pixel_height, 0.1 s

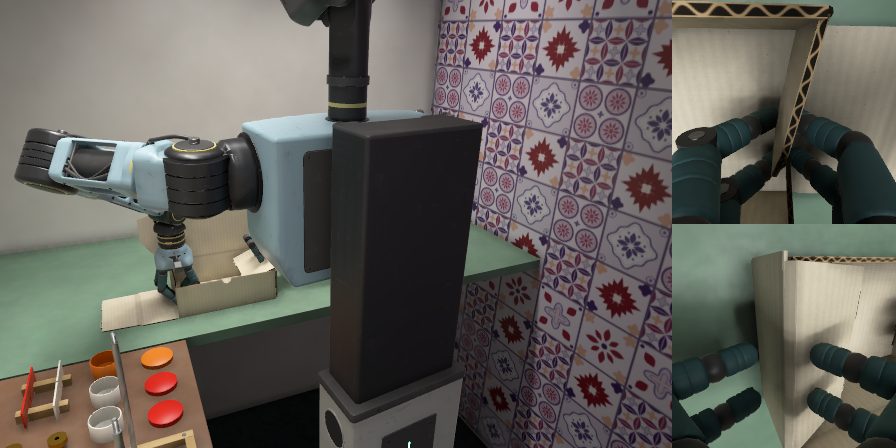R -169 547 1086, -35 92 -16, -85 -38 -37, 31, tips 19 -24 109, 19 24 108, -19 24 108, -19 -24 109. L -367 591 1002, -1 100 0, -91 0 -41, 0, tips 20 4 129, 19 -10 128, -19 -3 129, -19 10 130. Base. Camera 607, 1 37 93, 100 -1 0

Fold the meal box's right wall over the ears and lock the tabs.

R262271039512500475501t500500500i500501501m500500501r500500500 L177297012500500499500t503497500i500517491m500514493r500481491 B500500500
